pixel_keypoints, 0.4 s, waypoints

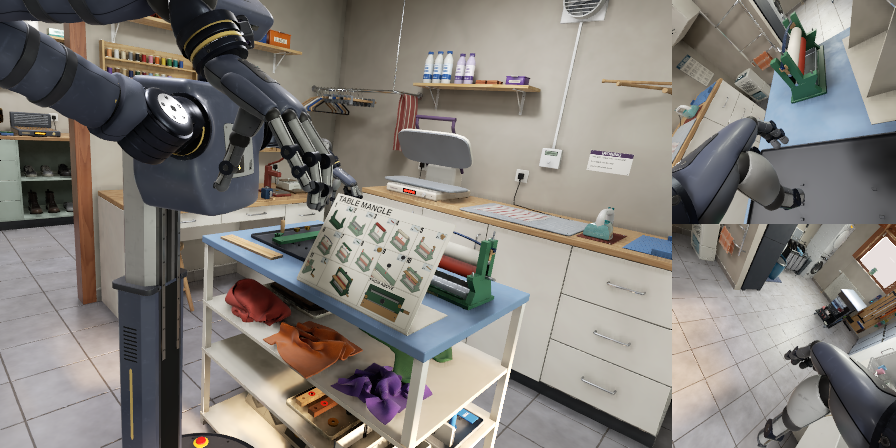R -72 -39 468, -10 97 24, 96 16 -24, 96, tips 15 -12 123, 21 106 124, 4 106 125, -13 107 122, -28 104 102. L 29 -72 1576, -8 96 26, -94 -15 29, 66, tips 15 -6 125, 24 -87 125, 6 -88 126, -10 -40 66, -22 -39 59. Base. Camera 499, 10 -97 -24

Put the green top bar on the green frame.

R441275499t500500500 L482442561472483565489490551t500500500i500500500m500500500r500500499l500500500 B500500500
